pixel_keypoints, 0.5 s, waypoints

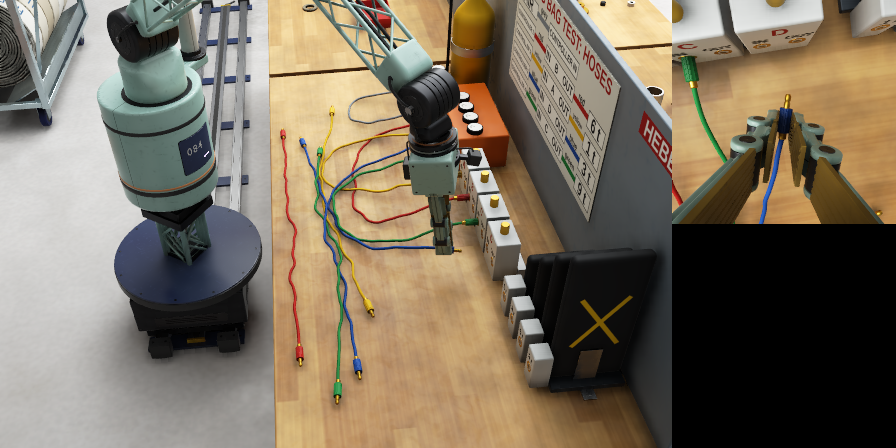R 223 37 1510, 17 77 61, -21 63 -74, 13. Base. Camera 1895, -4 -76 -65

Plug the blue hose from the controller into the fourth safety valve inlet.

R623462512626522511627532517 B500500500
